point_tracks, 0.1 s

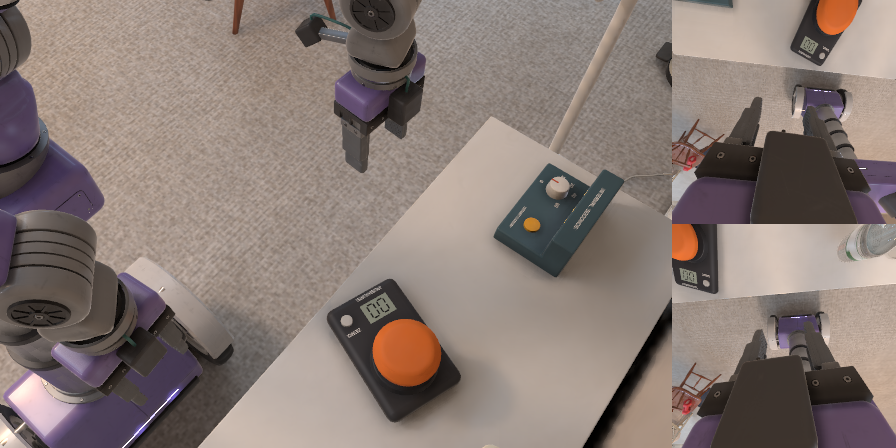R -193 150 649, 11 52 85, -56 74 -38, 55. L 49 -99 742, 2 51 86, -69 63 -36, 60. Camera 908, -1 -50 -87
0: (103.4, 321.9, 0.548)
1: (175.2, 336.6, 0.664)
2: (127.8, 395.3, 0.635)
10: (380.2, 69.1, 0.639)
11: (352.8, 160.9, 0.728)
12: (397.3, 122.3, 0.757)

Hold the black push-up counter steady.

0: (134.0, 311.2, 0.600)
1: (193.7, 341.1, 0.705)
2: (176.5, 367.9, 0.692)
10: (387.6, 110.2, 0.643)
11: (371.6, 187.1, 0.738)
12: (395.4, 168.5, 0.752)
